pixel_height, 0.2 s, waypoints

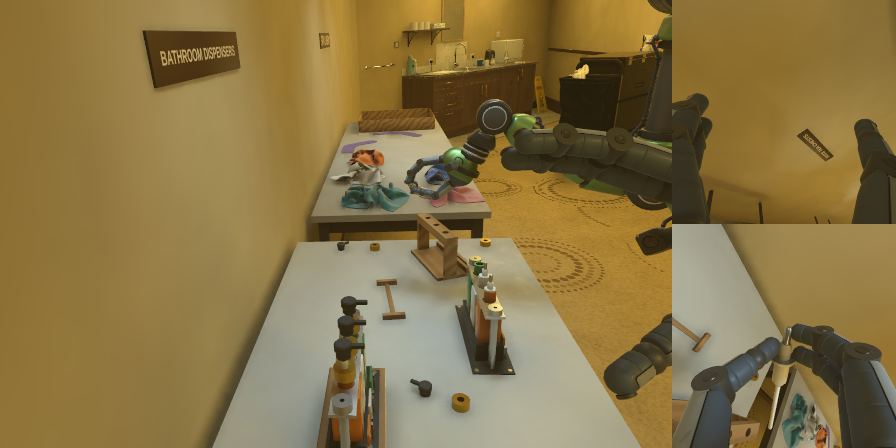R 167 342 1076, -85 43 31, -33 -89 32, 9, tips 0 -12 145, 12 14 146, -12 15 147. L 139 132 259, -98 8 -19, 19 73 -66, 126, tips 0 75 145, 12 -74 147, -12 -74 147. Base. Camera 653, -2 37 93, 100 7 0

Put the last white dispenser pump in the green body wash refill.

R417181336452521542491t500507497i500495498m500493497 L576251521500500500500 B500500500
